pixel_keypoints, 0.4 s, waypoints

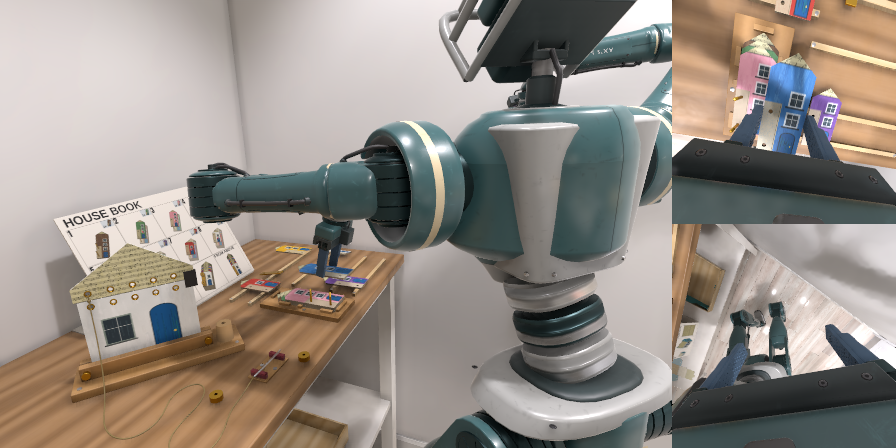R 437 -140 869, 5 96 27, 94 -14 31, 110. L -21 104 937, -16 92 37, 43 -27 86, 57. Base. Camera 438, -5 -96 -27

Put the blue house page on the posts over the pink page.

R696324500 L489507458488568457475584464 B500500500
